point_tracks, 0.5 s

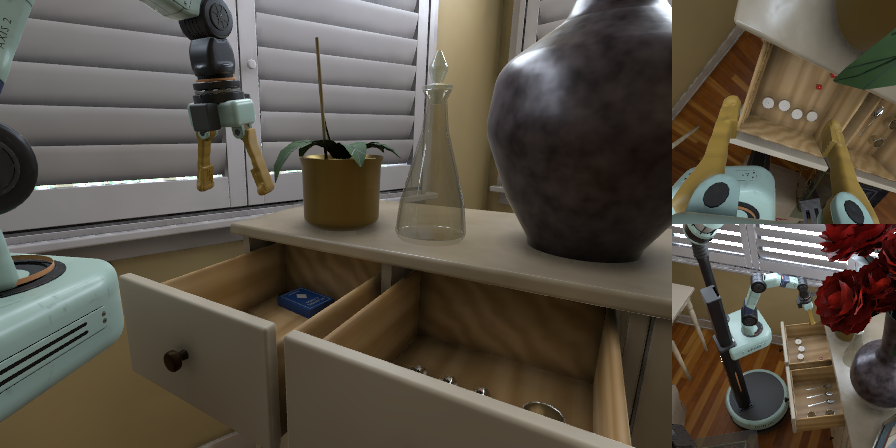R -156 -61 587, 7 93 35, 91 8 -41, 100. Camera 330, 0 -97 -23
0: (218.9, 101.1, 0.545)
1: (202.9, 181.6, 0.612)
2: (265.7, 184.9, 0.562)

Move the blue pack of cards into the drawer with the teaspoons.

0: (229.0, 179.7, 0.554)
1: (235.6, 238.0, 0.654)
2: (290.7, 245.8, 0.590)
